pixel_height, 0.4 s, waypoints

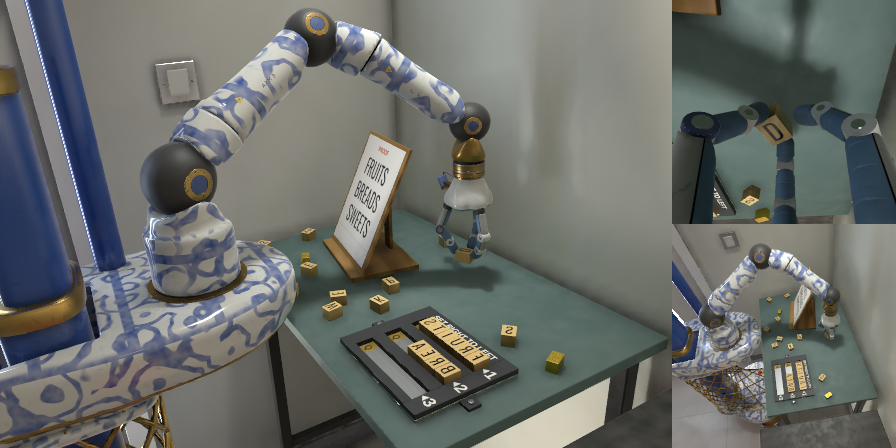R 230 453 977, -1 100 -1, 99 0 -15, 29, tips 0 -23 146, 16 9 145, -21 14 147. Base. Camera 523, -3 36 93, 100 8 0

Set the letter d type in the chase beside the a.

R451268074499450507486t500504499i500500500m504494498 B500500500
